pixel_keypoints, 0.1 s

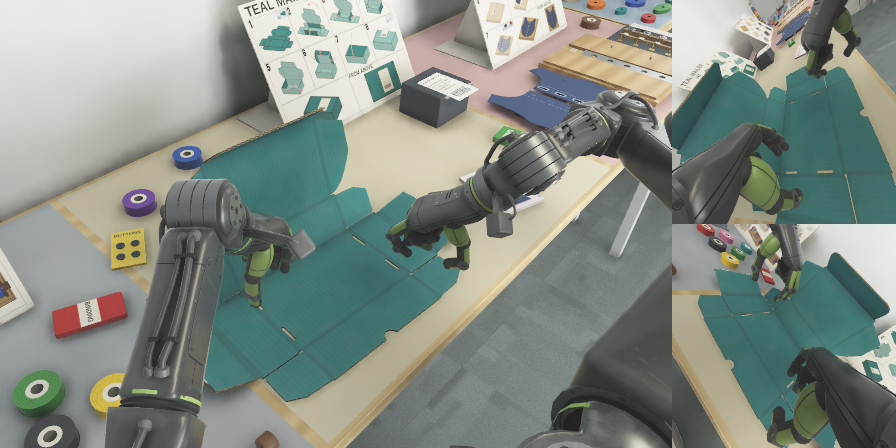R 135 58 857, -2 76 65, -94 -24 26, 30, tips 16 16 107, 16 78 108, 6 44 74, -10 40 66, -21 39 60. L -93 77 792, -5 76 65, -36 59 -72, 57, tips 15 -11 124, 24 -83 126, 6 -83 125, -10 -40 66, -21 -39 59. Base. Camera 669, 2 -76 -65

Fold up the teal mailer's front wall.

R589481486593583486564566490t500500500i500501500m500500500r500500500l500500500 L452487564434604563461552560t500500500i500500500r500500500l500500500 B500500500
